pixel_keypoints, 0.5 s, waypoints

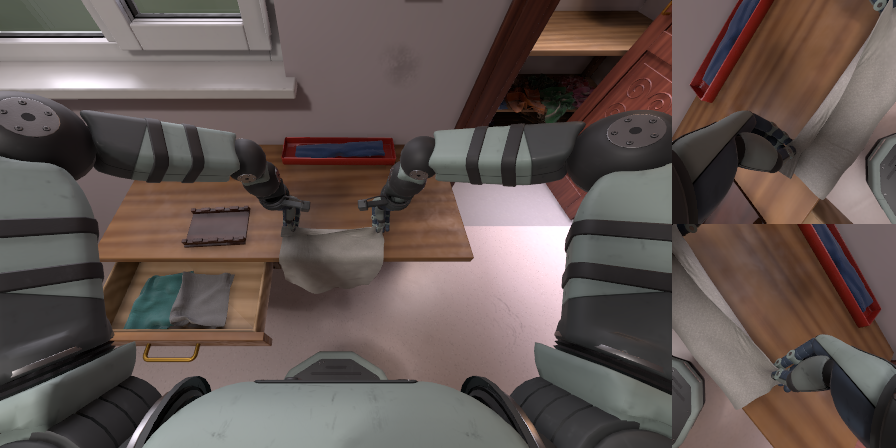R 109 13 661, 0 85 53, -14 -52 84, 0, tips 13 41 103, 20 45 106, 2 39 104, -10 38 102. L -111 11 662, 0 84 54, -19 53 -83, 0, tips 13 -40 101, 16 -50 105, 3 -47 104, -11 -45 102. Base. Head 0 57. Camera 1410, 0 -54 -84

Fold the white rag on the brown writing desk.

R546441500542509500540503500t503523487i495479490m502493496r500500500 L451441500t503483491i500515494m501504498r500500500 B500500500
